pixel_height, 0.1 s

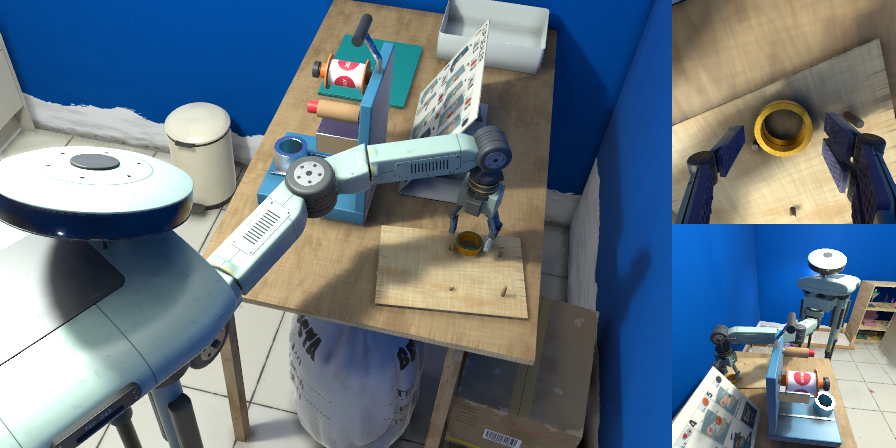R 325 1141 1071, 0 100 0, 87 0 -49, 74. Base. Camera 1196, 2 72 69, 100 -2 0

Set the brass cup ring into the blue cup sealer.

R469236045 B500500500
